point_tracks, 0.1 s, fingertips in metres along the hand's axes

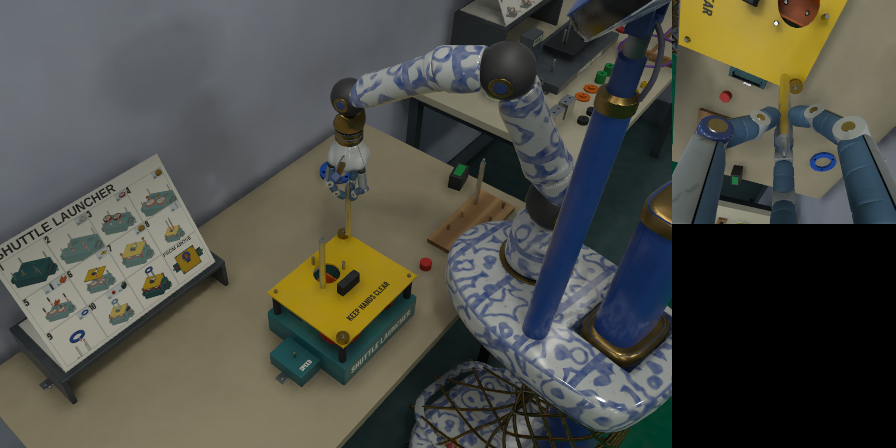R 28 -71 1452, 1 72 70, -68 -51 53, 8, tips 0 -12 146, 11 6 146, -10 5 146. Base. Camera 2022, 0 -71 -70
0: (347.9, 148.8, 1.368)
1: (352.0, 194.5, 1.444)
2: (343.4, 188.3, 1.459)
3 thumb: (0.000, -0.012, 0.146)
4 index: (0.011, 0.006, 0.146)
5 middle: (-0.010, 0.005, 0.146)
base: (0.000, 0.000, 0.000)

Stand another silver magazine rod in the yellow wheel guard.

0: (327.2, 155.0, 1.340)
1: (330.9, 200.5, 1.419)
2: (324.7, 196.1, 1.429)
3 thumb: (0.000, 0.000, 0.140)
4 index: (-0.005, -0.002, 0.137)
5 middle: (0.005, -0.004, 0.136)
